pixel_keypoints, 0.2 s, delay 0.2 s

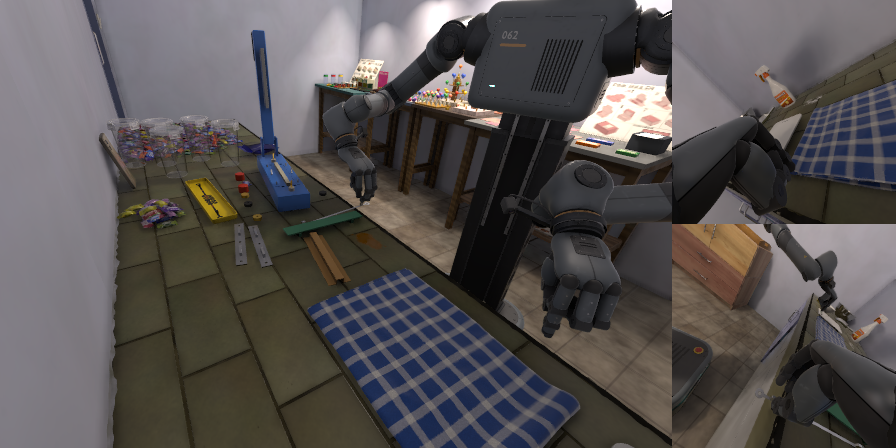R 75 -83 869, 0 90 44, 52 38 -76, 16, tips 17 31 123, 25 63 124, 6 63 125, -13 40 67. L 304 144 423, -14 97 19, 29 -14 95, 0, tips 24 -44 81, 24 -47 124, 6 -44 75, -13 -41 67. Base. Camera 395, 4 -86 -50

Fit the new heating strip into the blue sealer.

R527400508521457511530465504t500500500i500500500m500500500r500500500 L741530500t500500500i500501500m500500501r500500500 B500500500
